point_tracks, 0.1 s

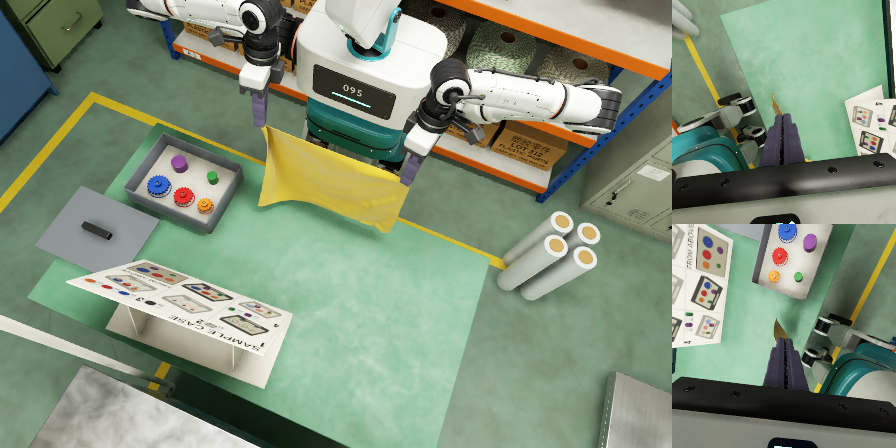R -171 -235 1023, -14 55 82, 20 -80 57, 1. L 156 -100 990, -15 55 82, -52 66 -54, 2. Base. Camera 1171, 8 -41 -91
0: (259.6, 74.9, 0.925)
1: (257.7, 121.9, 1.017)
2: (260.5, 115.5, 1.029)
10: (423.8, 138.2, 0.892)
11: (404.5, 180.0, 0.984)
12: (408.8, 174.0, 0.996)
base: (0.000, 0.000, 0.000)

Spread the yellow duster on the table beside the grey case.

0: (261.0, 74.7, 0.927)
1: (259.3, 120.5, 1.022)
2: (262.0, 114.3, 1.033)
10: (423.3, 137.8, 0.895)
11: (405.4, 178.5, 0.990)
12: (409.4, 172.7, 1.001)
